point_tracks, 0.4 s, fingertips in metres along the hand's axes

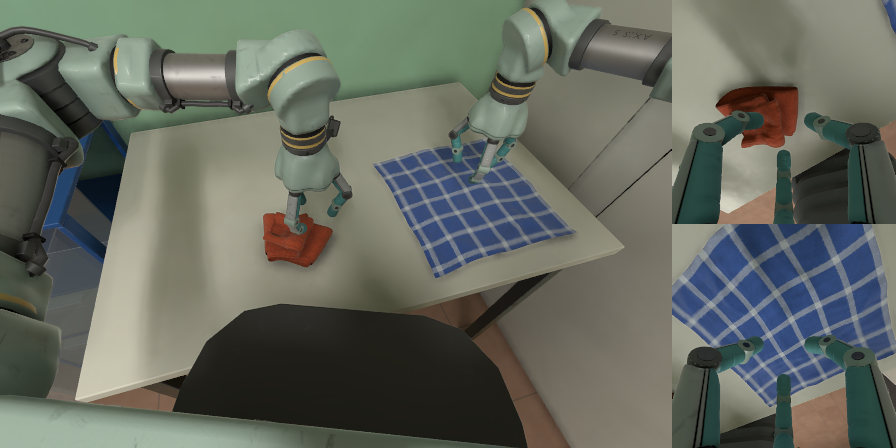R 278 -118 606, 0 60 80, 71 56 -43, 54, tips 0 -35 146, 30 18 146, -30 17 146. L -43 -22 528, 0 59 80, 100 -7 5, 53, tips 0 35 146, 30 -17 146, -30 -17 146. Base. Camera 1309, 0 -60 -80
0: (498.9, 110.5, 0.510)
1: (457.2, 155.7, 0.622)
2: (490.3, 173.2, 0.590)
3 thumb: (0.000, -0.035, 0.146)
4 index: (0.030, 0.018, 0.146)
5 middle: (-0.030, 0.017, 0.146)
10: (305.3, 157.8, 0.431)
11: (331.6, 209.1, 0.530)
12: (289.7, 211.8, 0.526)
13 thumb: (0.000, 0.035, 0.146)
14 index: (0.030, -0.017, 0.146)
15 middle: (-0.030, -0.017, 0.146)
base: (0.000, 0.000, 0.000)

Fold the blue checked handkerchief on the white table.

0: (498.9, 110.5, 0.510)
1: (457.1, 155.7, 0.622)
2: (490.2, 173.3, 0.590)
10: (308.0, 145.7, 0.447)
11: (330.3, 206.9, 0.533)
12: (295.9, 191.6, 0.554)
14 index: (0.031, -0.018, 0.146)
